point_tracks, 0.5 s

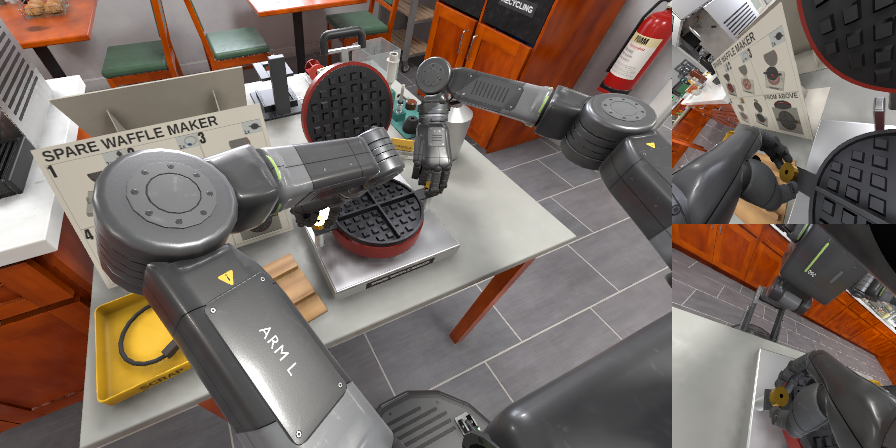R 216 -89 715, 0 63 77, 0 77 -63, 25, tips 15 25 124, 25 64 126, 6 65 125, -10 40 66, -22 39 60. L -37 -6 644, 0 64 77, 96 23 -19, 23, tips 15 -26 125, 24 -65 126, 6 -64 125, -10 -41 66, -21 -39 60. Base. Camera 1394, 0 -64 -77
0: (443.5, 140.1, 0.622)
1: (427.6, 177.5, 0.729)
2: (431.3, 191.0, 0.701)
3: (0.015, 0.025, 0.124)
4: (0.025, 0.064, 0.126)
5: (0.006, 0.065, 0.125)
6: (-0.010, 0.040, 0.066)
7: (-0.022, 0.039, 0.060)
10: (314.0, 175.9, 0.552)
11: (327.1, 222.3, 0.640)
12: (307.2, 217.6, 0.649)
13: (0.015, -0.026, 0.125)
14: (0.024, -0.065, 0.126)
15: (0.006, -0.064, 0.125)
16: (-0.010, -0.041, 0.066)
17: (-0.021, -0.039, 0.060)
base: (0.000, 0.000, 0.000)

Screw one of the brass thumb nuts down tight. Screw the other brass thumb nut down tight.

0: (444.0, 140.0, 0.622)
1: (434.4, 182.4, 0.718)
2: (425.4, 185.6, 0.711)
3: (0.016, 0.043, 0.119)
4: (0.023, 0.057, 0.123)
5: (0.005, 0.054, 0.121)
6: (-0.010, 0.040, 0.061)
7: (-0.020, 0.040, 0.056)
10: (314.1, 175.7, 0.552)
11: (317.7, 224.5, 0.636)
12: (316.3, 215.4, 0.652)
13: (0.016, -0.043, 0.120)
14: (0.023, -0.055, 0.123)
15: (0.006, -0.057, 0.122)
16: (-0.010, -0.041, 0.062)
17: (-0.020, -0.040, 0.054)
